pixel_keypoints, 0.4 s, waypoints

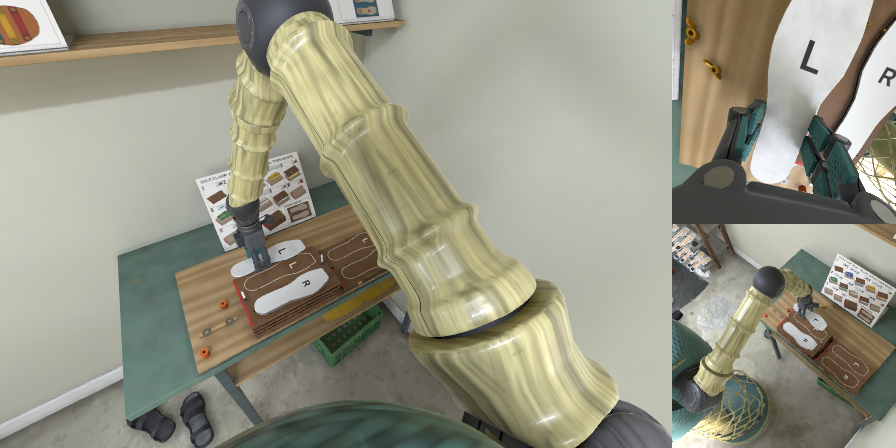R -251 114 898, -1 73 68, 56 57 -60, 57. Base. Camera 843, 0 -74 -67

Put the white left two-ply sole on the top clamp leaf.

R424512487427542485435561490 B500500500
